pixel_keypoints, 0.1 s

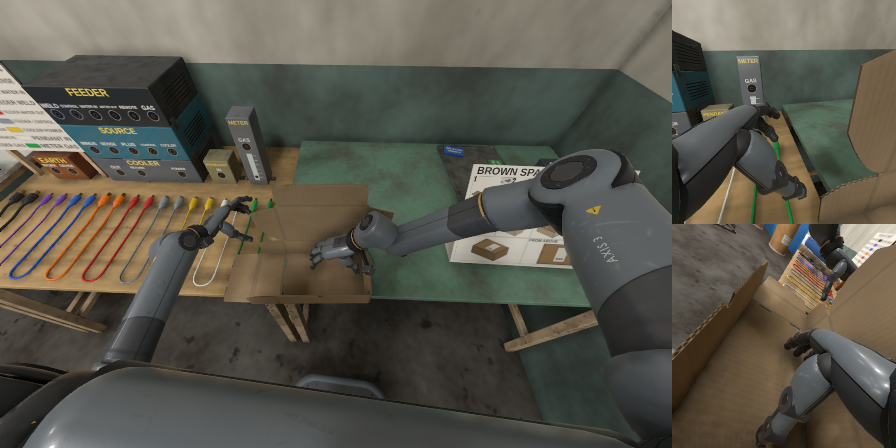R -4 129 731, 3 61 79, -98 -15 15, 96, tips 17 -20 118, 30 112 120, 6 114 121, -19 114 117. L -268 0 745, 61 22 76, 9 94 -34, 91, tips 17 0 124, 31 -124 111, 6 -92 124, -17 -101 121. Base. Camera 1461, 0 -60 -80

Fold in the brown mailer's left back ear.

R495537526515572525481562523t500500500i500500500m500500500r500500500 L373484500412523502413476498t500500499i499508506m500498500r500507500 B500500500
